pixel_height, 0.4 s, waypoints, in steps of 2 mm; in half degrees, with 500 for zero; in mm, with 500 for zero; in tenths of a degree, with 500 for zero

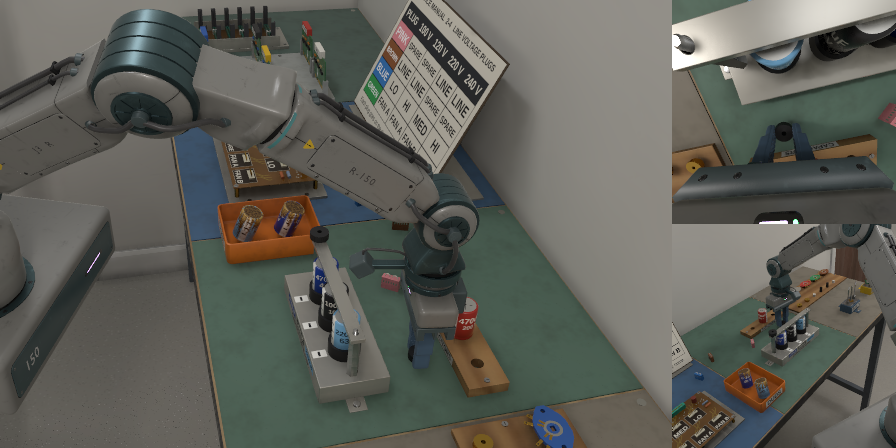R 140 716 706, -1 100 0, -11 0 99, 23. Base. Camera 1592, 3 59 81, 100 -4 0

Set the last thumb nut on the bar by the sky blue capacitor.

R423309473500415500491 B500500500
